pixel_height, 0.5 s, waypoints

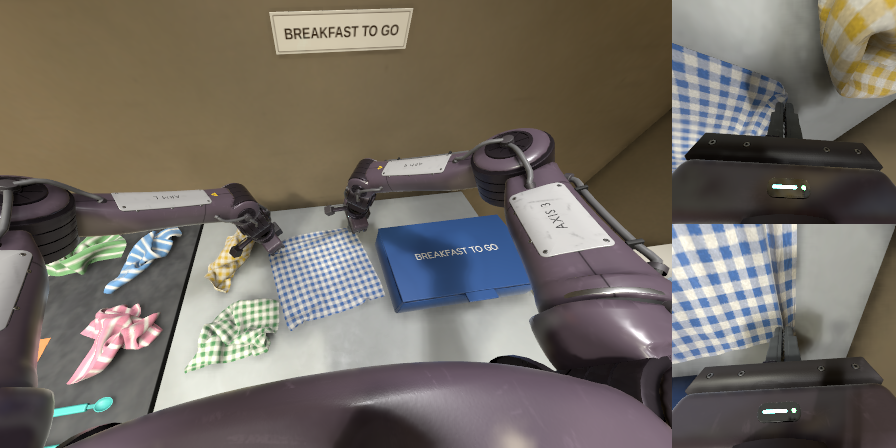R 54 643 482, -8 98 19, -27 -20 94, 2. L -203 643 406, 3 97 25, -65 -18 74, 2. Base. Head -8 52. Camera 667, 0 79 61, 100 0 0

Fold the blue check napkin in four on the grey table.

R350227023500500500534 L274245023500500500534 B500500500
